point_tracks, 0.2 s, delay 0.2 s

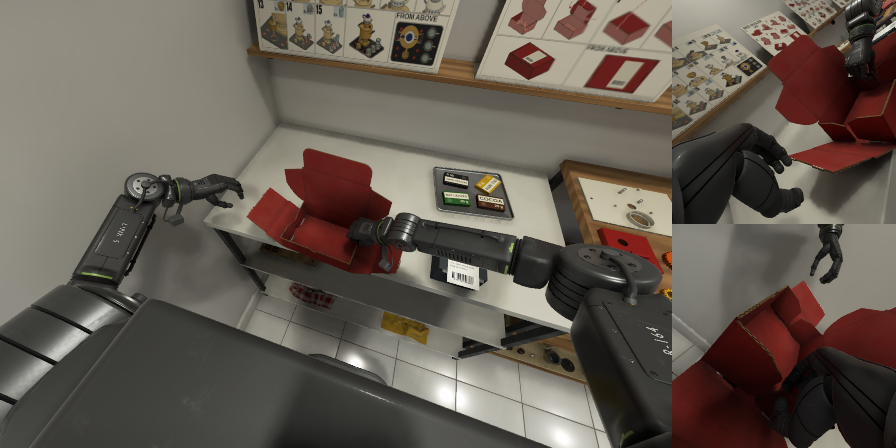R 66 52 702, 2 36 93, -89 -43 18, 0, tips 15 31 90, 16 42 92, 6 38 50, -9 36 47, -18 35 43. L -286 -67 668, 31 34 89, -74 67 1, 26, tips 13 -20 104, 18 -59 105, 3 -59 105, -10 -60 102, -23 -61 92. Base. Head 18 55. Camera 1419, 0 -57 -82
0: (360.6, 226.3, 0.591)
1: (360.2, 242.0, 0.700)
2: (354.1, 239.0, 0.704)
3: (0.015, 0.031, 0.090)
4: (0.016, 0.042, 0.092)
5: (0.006, 0.038, 0.050)
6: (-0.009, 0.036, 0.047)
7: (-0.018, 0.035, 0.043)
10: (198.6, 177.8, 0.562)
11: (227.7, 204.7, 0.669)
12: (239.7, 193.7, 0.668)
13: (0.013, -0.020, 0.104)
14: (0.018, -0.059, 0.105)
15: (0.003, -0.059, 0.105)
16: (-0.010, -0.060, 0.102)
17: (-0.023, -0.061, 0.092)
base: (0.000, 0.000, 0.000)
head: (0.314, 0.960)

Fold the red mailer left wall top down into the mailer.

0: (360.9, 226.9, 0.596)
1: (360.6, 242.8, 0.705)
2: (354.4, 239.8, 0.709)
3: (0.020, 0.047, 0.080)
4: (0.018, 0.031, 0.085)
5: (0.005, 0.038, 0.052)
6: (-0.009, 0.035, 0.047)
10: (209.6, 195.1, 0.614)
11: (236.2, 216.3, 0.722)
12: (247.0, 205.5, 0.721)
13: (0.013, -0.019, 0.104)
